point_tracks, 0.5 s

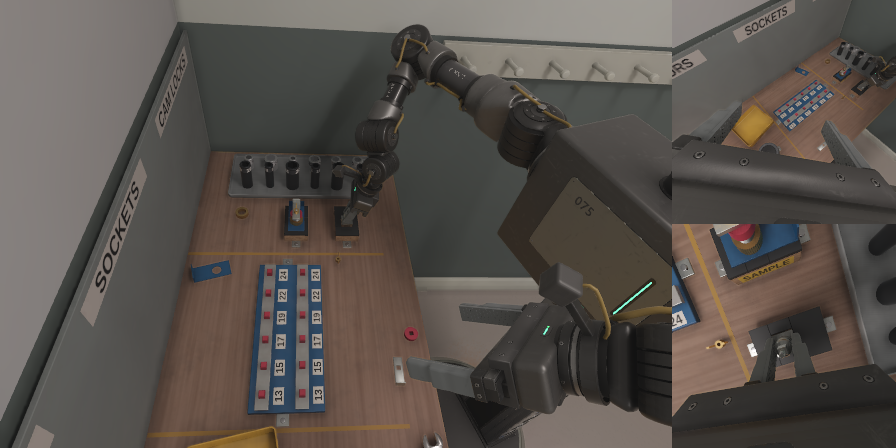R 33 -24 1176, -38 58 72, 7 -76 64, 21. L 124 127 456, -71 6 70, 65 -32 68, 110. Base. Camera 935, 7 -65 -76
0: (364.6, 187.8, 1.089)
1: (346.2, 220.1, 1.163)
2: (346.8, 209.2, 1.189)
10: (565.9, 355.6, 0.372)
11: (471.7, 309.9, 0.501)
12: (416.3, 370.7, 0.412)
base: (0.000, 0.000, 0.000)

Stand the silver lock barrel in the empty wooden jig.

0: (364.0, 190.5, 1.096)
1: (346.0, 219.6, 1.177)
2: (346.3, 214.4, 1.189)
10: (565.5, 355.6, 0.372)
11: (471.4, 309.8, 0.501)
12: (416.0, 370.6, 0.412)
